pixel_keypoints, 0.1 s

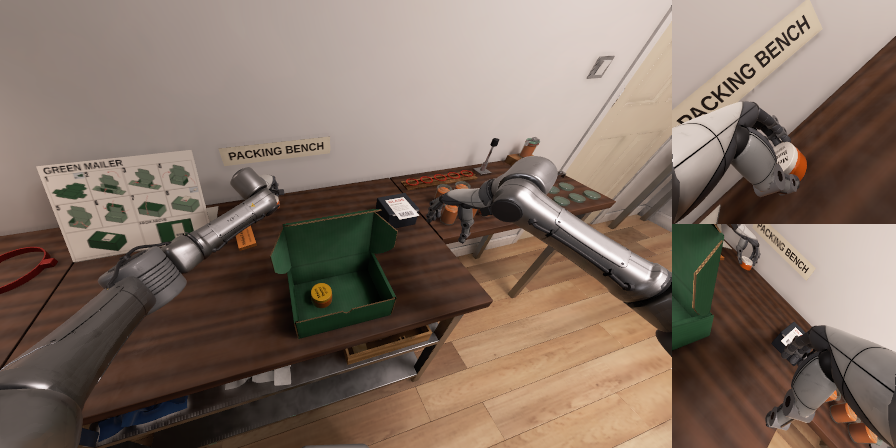R 305 11 672, 0 75 67, -51 -57 64, 85, tips 10 0 134, 25 101 136, 6 102 135, -12 102 132. L -238 -93 920, -1 55 84, 2 84 -55, 50, tips 13 -14 134, 25 -78 136, 6 -84 135, -11 -79 131. Base. Camera 1386, 0 -75 -66

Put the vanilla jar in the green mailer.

R623451499623521504594490496t500501500i500500500m500500500r500500500 L424426446431470456434453448t500487499i499507499m500503500r500501500 B500500500
